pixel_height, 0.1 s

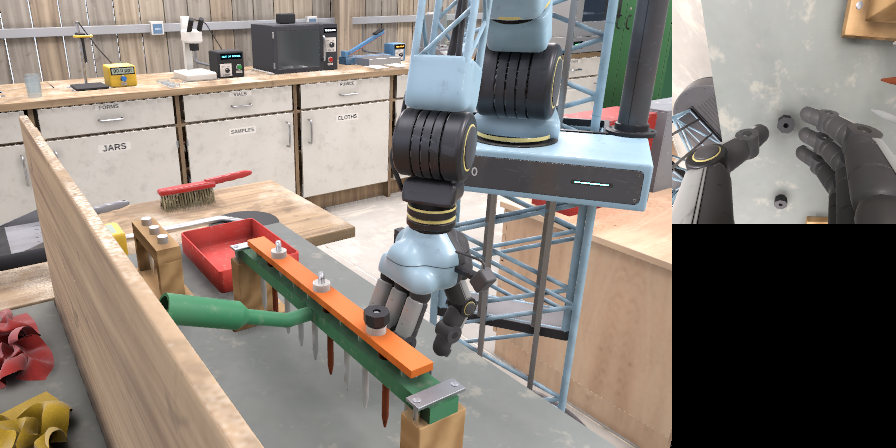R 113 444 687, -1 100 -1, -85 -1 -52, 39, tips 0 -32 176, 30 29 178, 0 30 178, -30 29 178. Camera 495, 0 36 93, 100 1 0

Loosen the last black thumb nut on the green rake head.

R424318095500512500499t500500500i500500500m500500500r500500500
